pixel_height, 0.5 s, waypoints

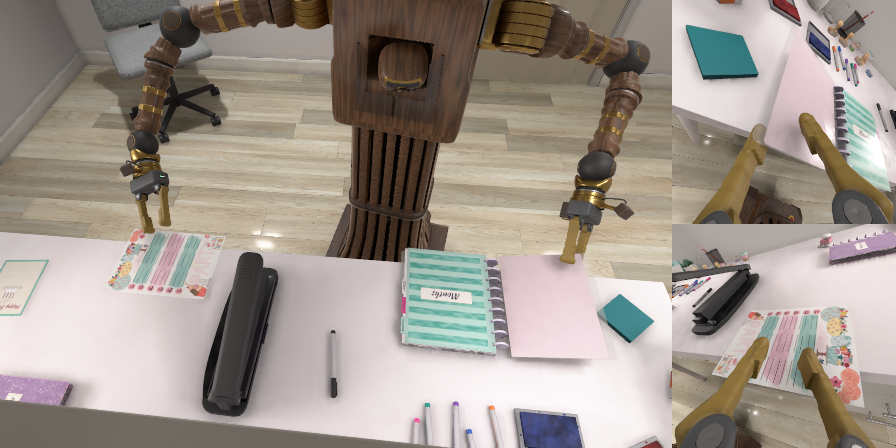R -442 795 655, 24 43 -87, -88 48 -1, 38. L 508 796 544, -29 57 -77, -69 -68 -25, 38. Camera 851, -1 78 63, 100 2 0

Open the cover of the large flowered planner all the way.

R176212051492522457500 L565238063502504490500
